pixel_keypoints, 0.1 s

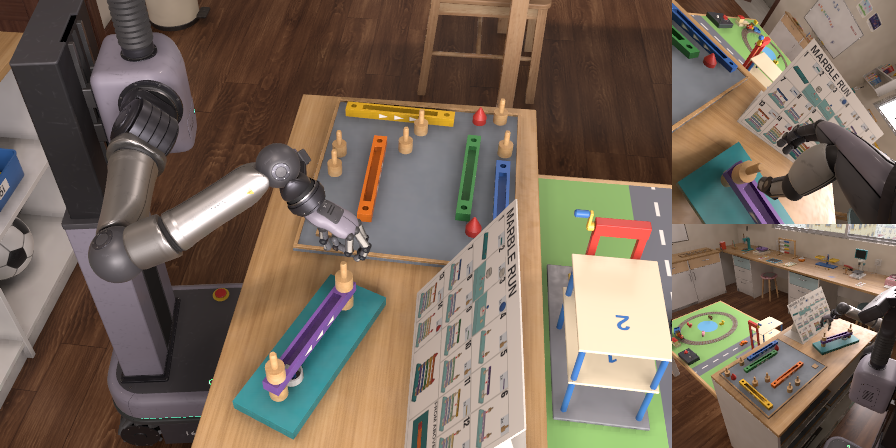R 12 43 1318, 5 69 73, 94 23 -27, 44, tips 13 11 105, 19 68 106, 5 67 105, -9 34 56. Base. Camera 1961, -3 -70 -71

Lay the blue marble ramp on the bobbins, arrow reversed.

R504454497487524497525538496t500500500i500500500m500500500 B500500500
